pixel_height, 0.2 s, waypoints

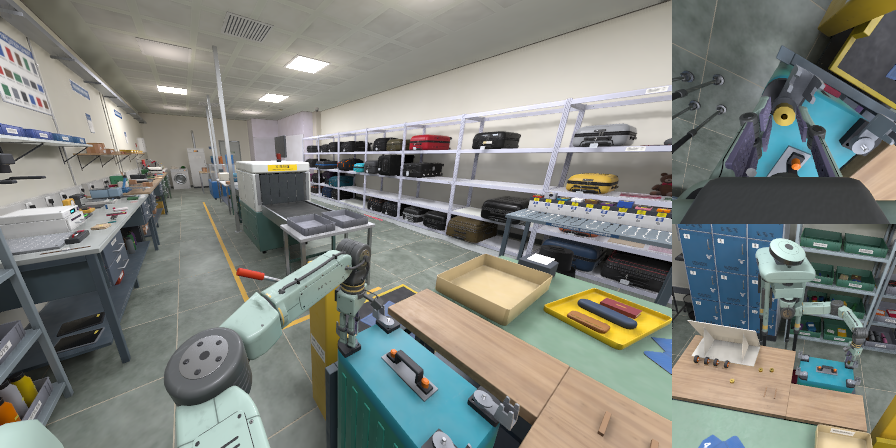R 44 484 529, 0 100 0, 50 0 87, 32. Base. Head 37 17. Camera 535, 0 29 96, 100 0 0

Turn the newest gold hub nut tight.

R350332051500442500500
